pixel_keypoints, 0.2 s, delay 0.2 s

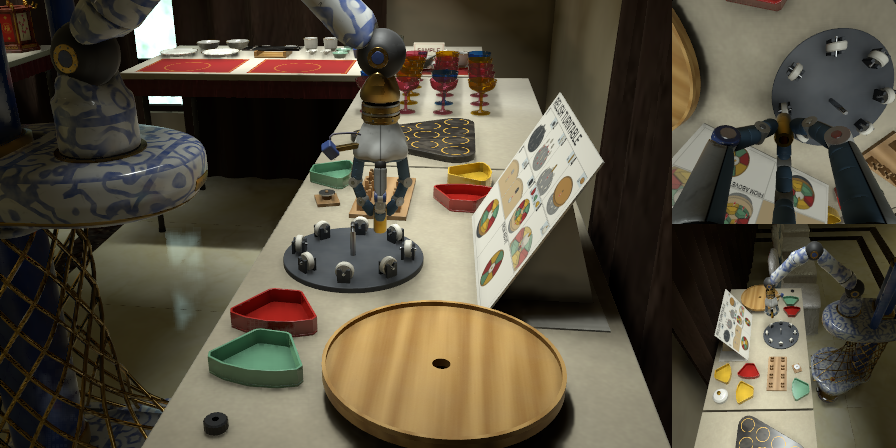R 72 -25 1168, 2 92 39, 6 -40 92, 16, tips 0 -16 146, 14 8 146, -14 8 146. Base. Camera 574, -2 -92 -39

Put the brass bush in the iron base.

R532365531532470536532464523t500510495i487492493m512493494 B500500500
